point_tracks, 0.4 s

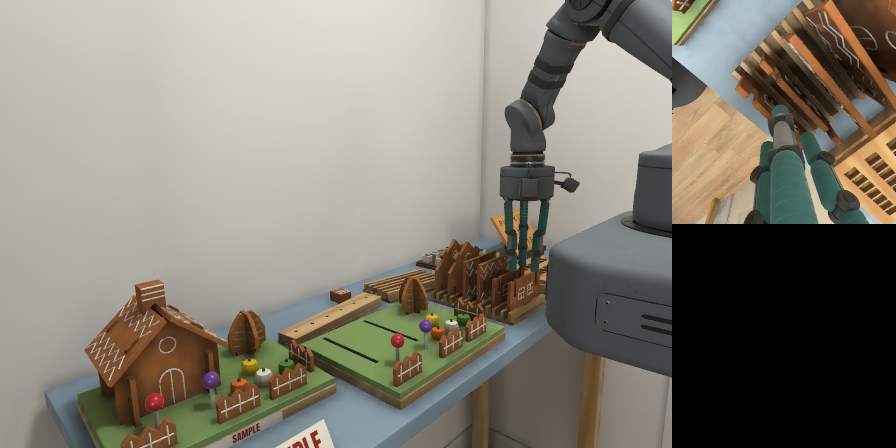R 386 80 931, 4 98 19, -67 -11 74, 32. Base. Camera 381, -4 -98 -19
0: (524.6, 204.5, 0.909)
1: (534.8, 264.3, 0.912)
2: (510.2, 259.8, 0.950)
base: (0.000, 0.000, 0.000)

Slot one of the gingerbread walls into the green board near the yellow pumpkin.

0: (523.6, 217.9, 0.914)
1: (533.8, 277.3, 0.917)
2: (509.4, 272.3, 0.956)
